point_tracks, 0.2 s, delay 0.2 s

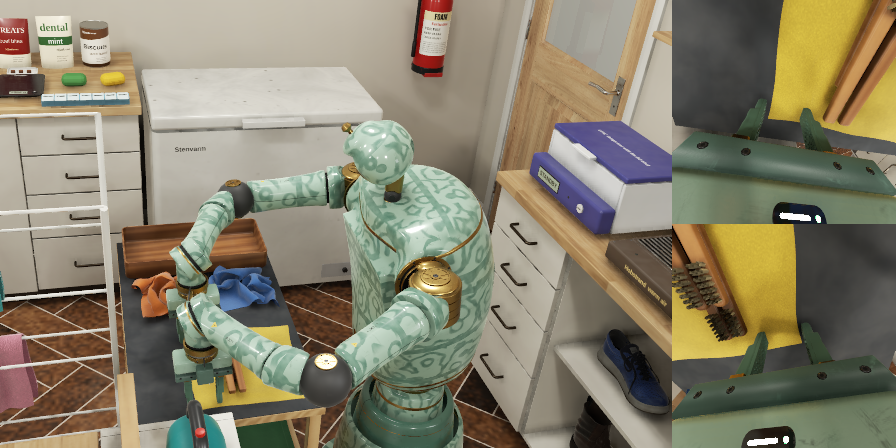R -319 251 1750, -5 86 51, -96 11 -27, 48. L -268 356 1578, -4 86 51, 96 -11 26, 48. Base. Camera 1132, 8 -86 -50
0: (191.7, 291.0, 1.689)
1: (208.9, 331.8, 1.760)
2: (178.8, 336.2, 1.741)
10: (201.0, 351.9, 1.517)
11: (220.3, 394.5, 1.587)
12: (186.9, 400.0, 1.569)
base: (0.000, 0.000, 0.000)

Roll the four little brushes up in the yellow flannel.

0: (192.4, 292.4, 1.691)
1: (208.8, 333.1, 1.761)
2: (181.0, 337.3, 1.744)
10: (201.1, 353.4, 1.519)
11: (220.3, 395.8, 1.588)
12: (189.4, 401.3, 1.573)
